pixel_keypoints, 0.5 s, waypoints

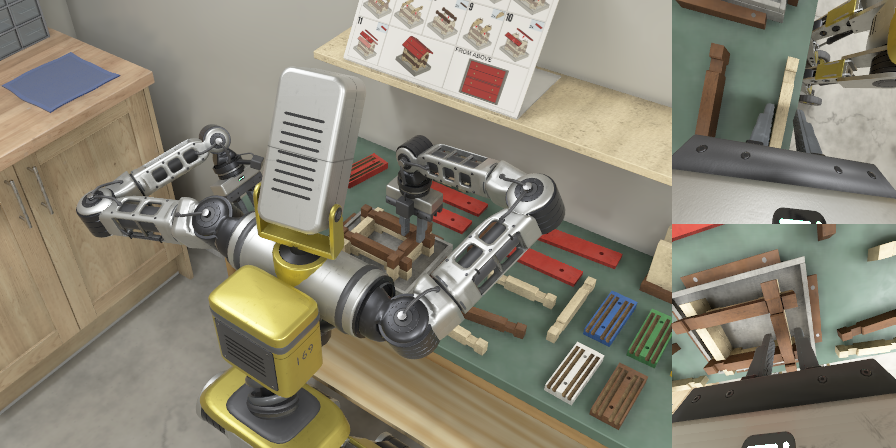R 165 19 1618, 4 75 66, 79 38 -48, 28. L -185 -12 1742, 40 84 36, -62 54 -57, 28. Base. Camera 1198, -4 -75 -66

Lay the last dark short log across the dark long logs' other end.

R617434507604488509624501510 L396424500 B500500500
